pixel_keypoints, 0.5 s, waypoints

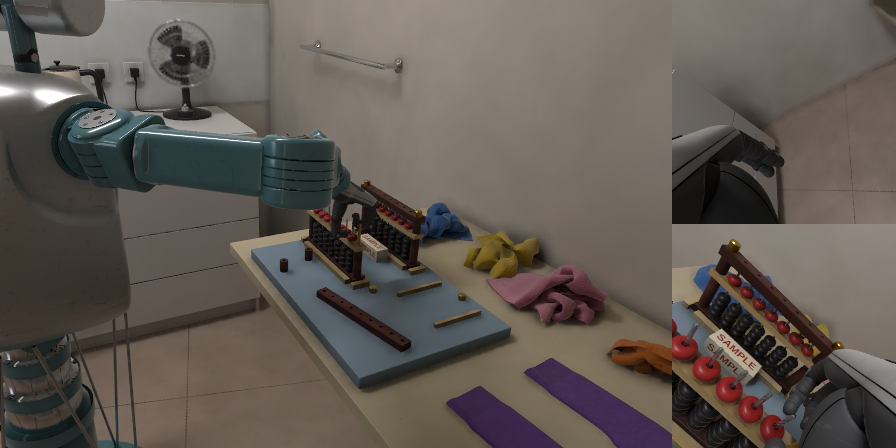R 37 28 1093, -4 91 41, 88 -16 45, 15, tips 18 25 106, 18 67 108, 7 44 67. L -663 -38 1412, -12 95 29, -60 17 -79, 96, tips 15 12 123, 21 -106 124, 4 -106 125. Base. Camera 1385, 4 -91 -40

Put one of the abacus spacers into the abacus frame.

R488410495478495494495491497t499499500i499502500m500500507 L251411500
